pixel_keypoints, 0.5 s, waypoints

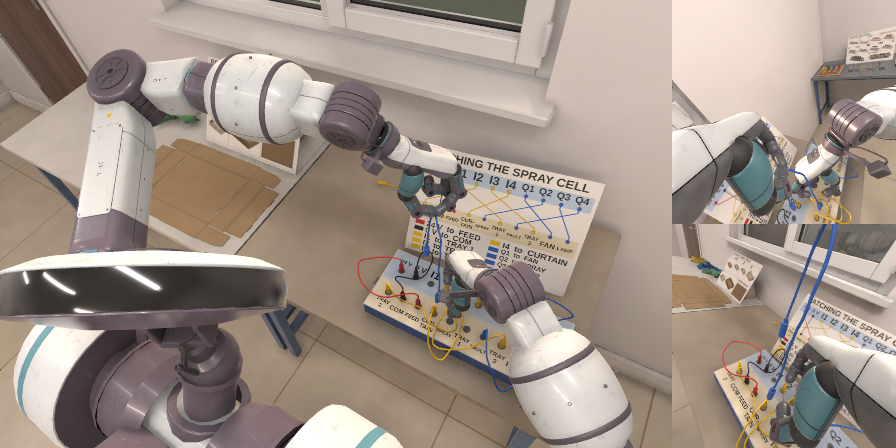R 245 153 991, -11 61 79, 6 -79 61, 19, tips 24 30 133, 25 86 135, 9 54 93. L 182 -20 838, 20 77 61, -96 29 -5, 0, tips 24 -49 134, 28 -65 136, 9 -56 79. Base. Camera 1084, -14 -61 -78

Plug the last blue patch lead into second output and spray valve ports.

R620557505603610508601592502t500505500i501490500m500500500 L592399500t501494497i501506497m500501500 B500500500
